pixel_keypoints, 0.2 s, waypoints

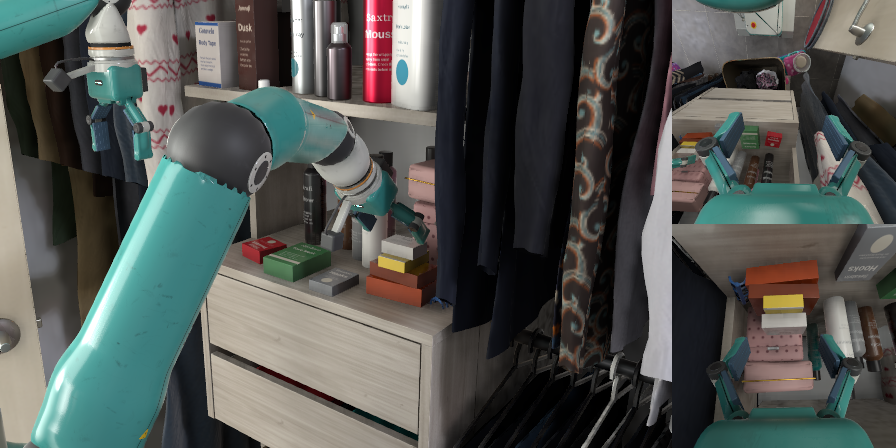R 92 10 1074, 45 52 73, -77 -19 61, 86. L -323 -105 1058, 1 95 30, -77 -19 61, 96. Camera 453, -1 -95 -31

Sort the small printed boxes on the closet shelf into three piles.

R531453514589525517539507509
